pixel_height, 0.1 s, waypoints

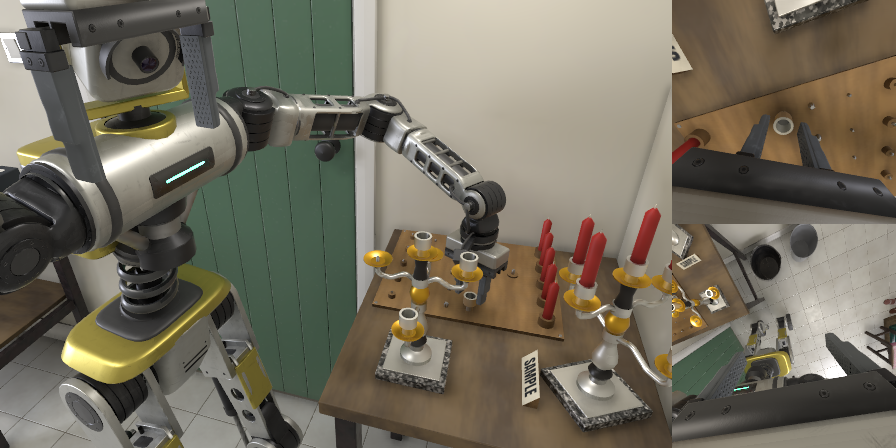R -143 116 349, 0 100 0, -46 0 -89, 110. L 252 606 767, 0 100 0, -66 0 75, 40. Base. Camera 648, -2 50 87, 100 3 0

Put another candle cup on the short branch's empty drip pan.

R153134532 L469297030500501500500 B500500500
